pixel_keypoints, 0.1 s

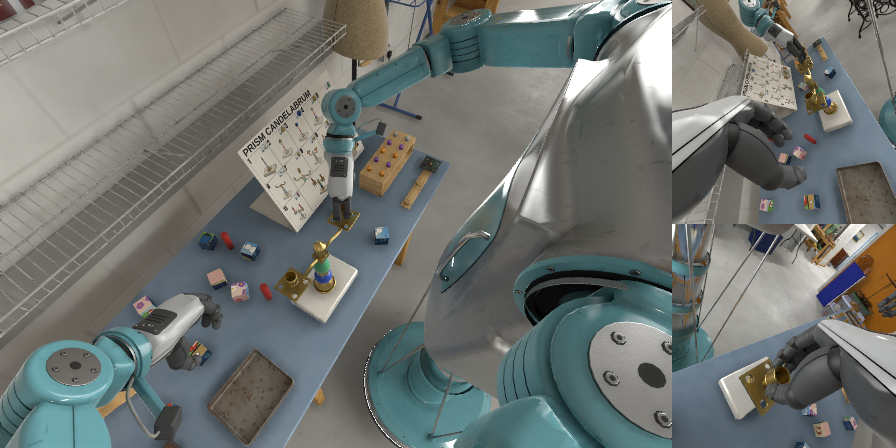R 18 -36 772, 3 55 83, -13 83 -55, 20, tips 15 29 124, 24 63 125, 6 64 125. L -200 174 508, 3 56 83, -21 81 -54, 40, tips 15 -19 124, 24 -74 126, 6 -74 125. Base. Camera 875, -3 -56 -83

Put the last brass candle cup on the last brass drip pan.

R506422502510470495504481508t501510497i499494499m500494498 L331630500357704498376641503t500500500i500500500m499501500 B500500500
